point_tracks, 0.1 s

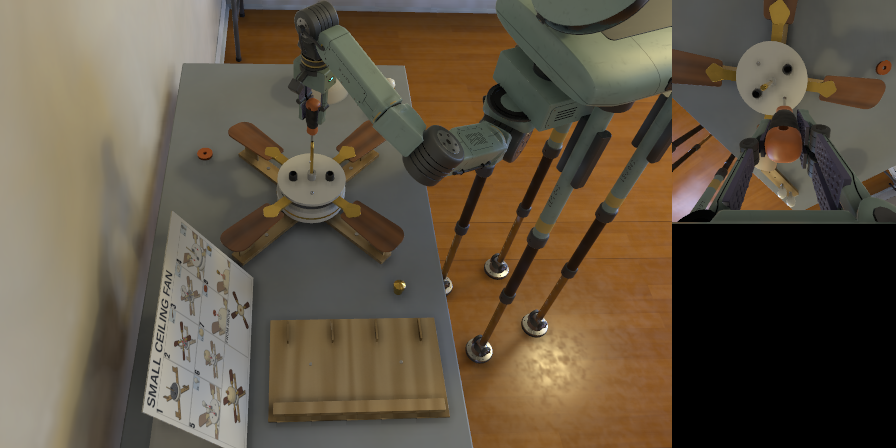R -52 -262 1445, -5 61 79, -82 -48 31, 31. Base. Camera 2042, 5 -61 -79
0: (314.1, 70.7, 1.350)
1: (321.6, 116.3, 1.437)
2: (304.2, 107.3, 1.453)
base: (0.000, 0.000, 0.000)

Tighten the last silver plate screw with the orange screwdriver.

0: (313.6, 71.8, 1.349)
1: (317.2, 118.8, 1.432)
2: (308.5, 106.8, 1.456)
